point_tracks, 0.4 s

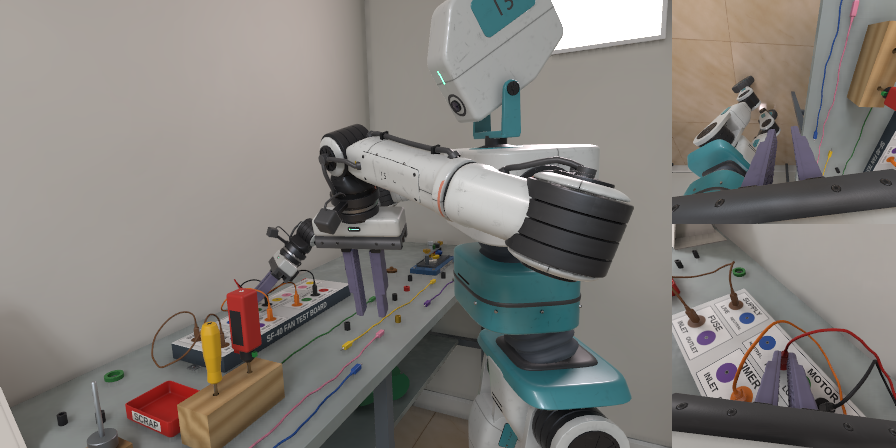R -235 219 1227, -65 76 -4, -23 -15 96, 11. L 57 131 730, 16 89 43, -94 0 35, 24. Base. Camera 1324, -6 -98 -17
0: (276.4, 270.6, 1.232)
1: (247.4, 306.8, 1.212)
2: (246.8, 303.1, 1.242)
10: (360.7, 239.4, 0.678)
11: (357.7, 304.3, 0.738)
12: (384.3, 306.1, 0.722)
base: (0.000, 0.000, 0.000)

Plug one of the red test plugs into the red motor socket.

0: (276.6, 269.7, 1.231)
1: (247.9, 306.8, 1.206)
2: (247.1, 301.5, 1.248)
10: (361.1, 239.3, 0.679)
11: (358.1, 304.3, 0.738)
12: (384.6, 306.1, 0.722)
